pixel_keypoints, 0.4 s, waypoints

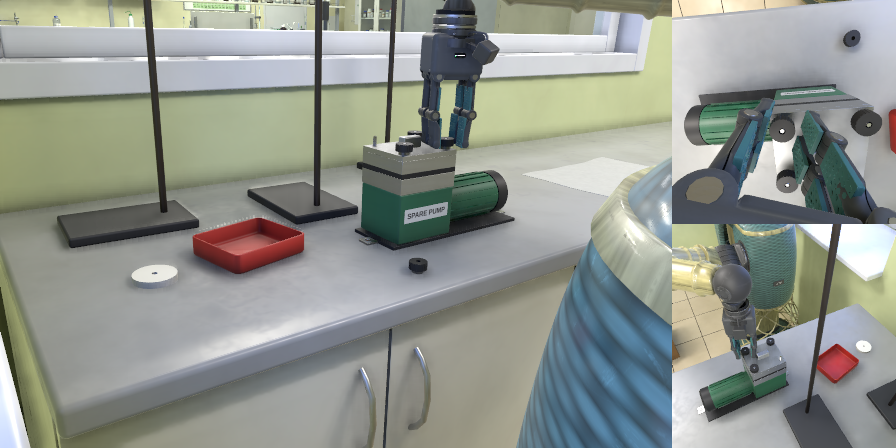R 168 -139 888, -2 94 33, -97 5 -22, 32. Camera 320, 2 -95 -32

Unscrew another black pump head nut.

R615228495625352483592349507
